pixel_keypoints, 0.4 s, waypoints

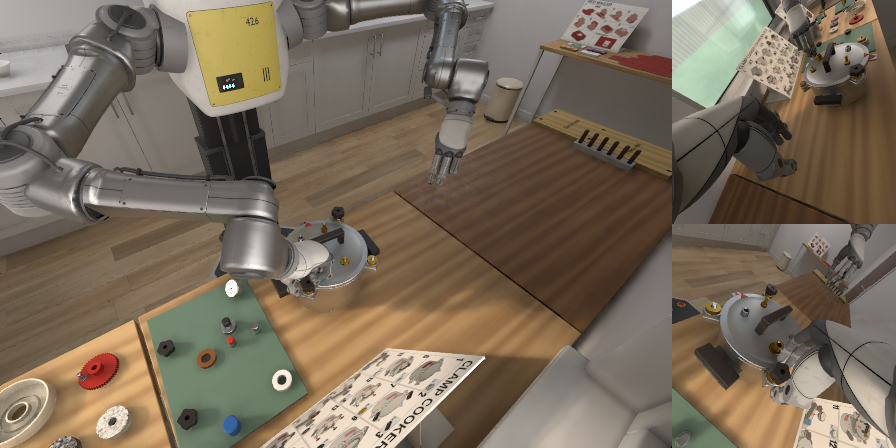R -60 121 646, -2 71 70, 70 -49 52, 41, tips 14 22 134, 25 79 135, 7 79 135, -11 43 71. L 258 -128 799, -2 71 71, 30 -67 68, 32, tips 15 -27 135, 26 -74 136, 7 -75 136, -11 -43 71. Base. Camera 703, 2 -71 -71

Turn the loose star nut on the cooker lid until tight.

R468528500473604489470565512t500500500i500500500m500500500r500500500 L611361500599417497598432504t500500500m500500500r500500500 B500500500
